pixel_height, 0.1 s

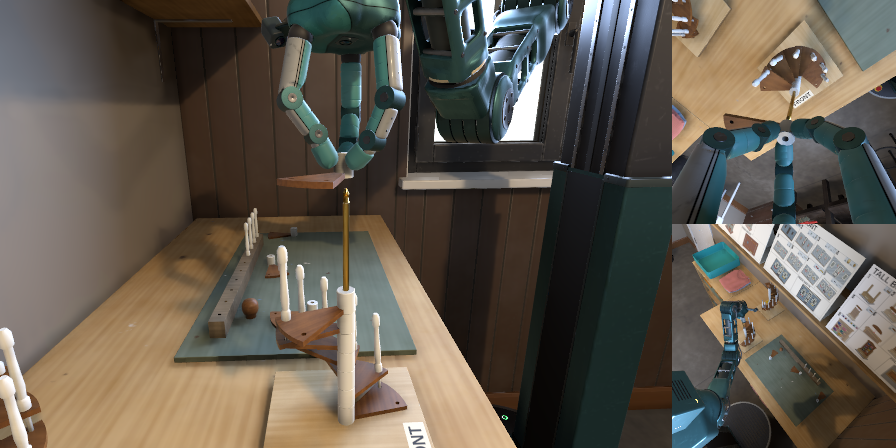R 6 37 346, -3 99 -17, 93 8 35, 12, tips 0 -13 151, 14 8 152, -11 6 152. Base. Camera 337, 0 28 96, 100 1 0

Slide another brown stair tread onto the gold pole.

R344153299499500500488t500509496i486492492m512495494 B500500500
